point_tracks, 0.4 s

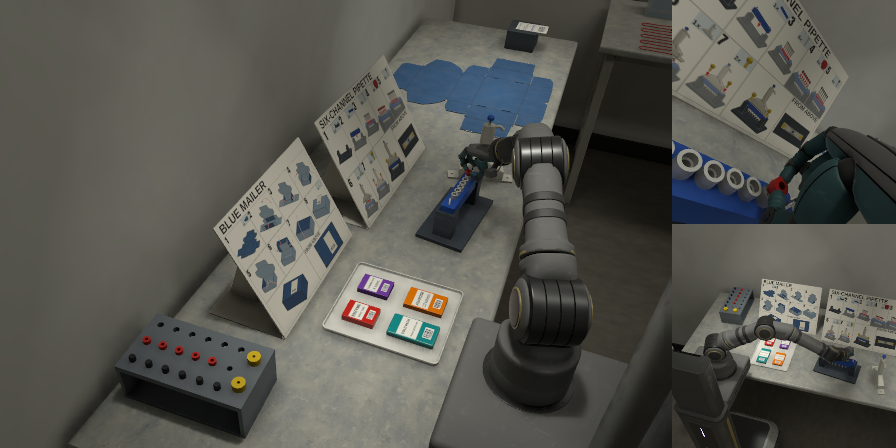R 329 -126 1554, -12 62 78, -54 -70 47, 3, tips 15 27 90, 15 49 91, 6 37 53. Base. Camera 991, 2 -78 -63
0: (482.3, 137.1, 1.461)
1: (470.6, 175.3, 1.549)
2: (464.6, 169.1, 1.560)
3: (0.015, 0.027, 0.090)
4: (0.015, 0.049, 0.091)
5: (0.006, 0.037, 0.053)
base: (0.000, 0.000, 0.000)

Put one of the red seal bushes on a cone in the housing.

0: (480.0, 136.1, 1.468)
1: (470.8, 176.2, 1.550)
2: (465.5, 171.4, 1.561)
3: (0.015, 0.033, 0.088)
4: (0.016, 0.043, 0.088)
5: (0.006, 0.037, 0.054)
